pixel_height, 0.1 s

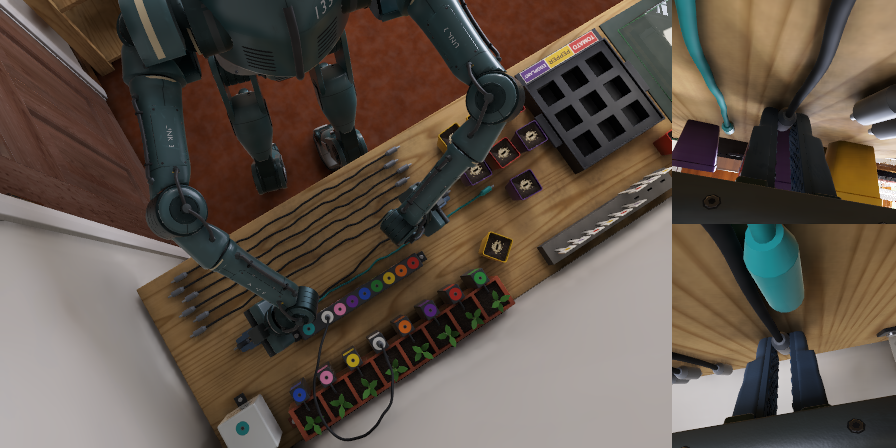R -181 1025 -115, -65 64 -42, 54 0 -84, 11. L 278 1025 223, 61 65 44, -59 0 81, 11. Base. Camera 1040, 2 99 15, 100 -2 0

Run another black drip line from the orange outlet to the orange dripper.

R244342013500500500489 L440196014500500500489 B500500500
